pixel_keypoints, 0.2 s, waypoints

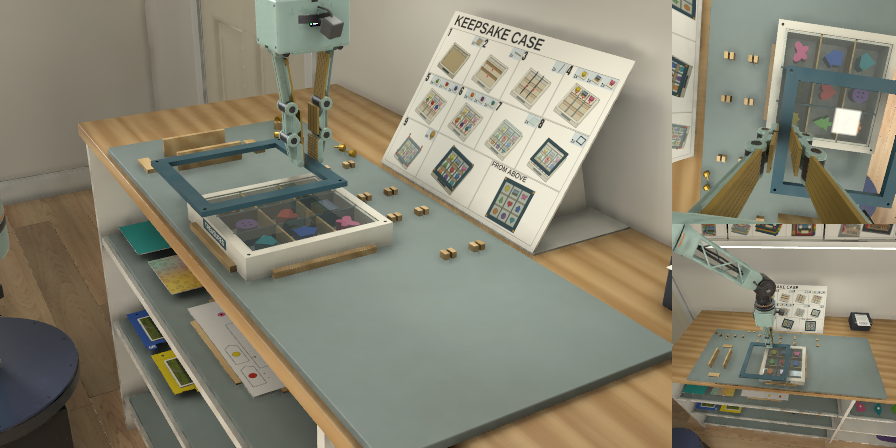R -47 -119 1298, 1 91 42, -88 21 -43, 20. Base. Camera 546, 0 -91 -43

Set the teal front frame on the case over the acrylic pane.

R467273500477383498461387502 B489487500
